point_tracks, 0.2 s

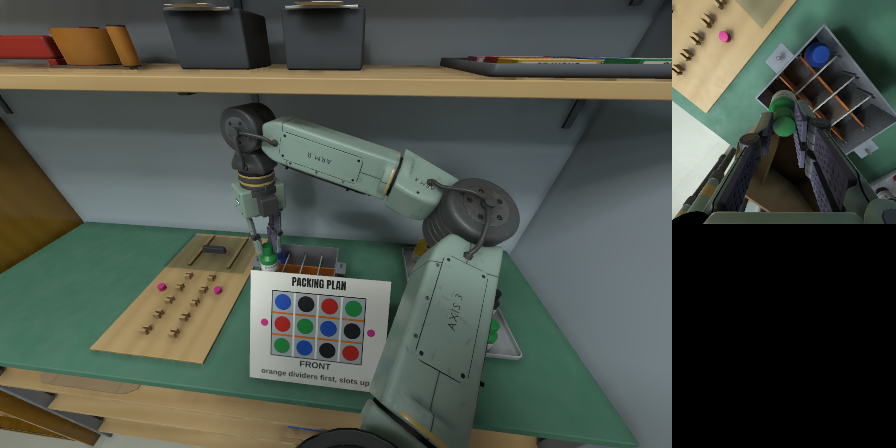R -154 45 520, -6 82 56, 79 -31 53, 22. Base. Camera 527, 0 -80 -60
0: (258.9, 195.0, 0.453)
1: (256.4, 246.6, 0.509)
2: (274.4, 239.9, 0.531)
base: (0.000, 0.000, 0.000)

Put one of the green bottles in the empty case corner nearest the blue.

0: (253.3, 196.9, 0.449)
1: (252.4, 248.6, 0.506)
2: (268.1, 242.5, 0.526)
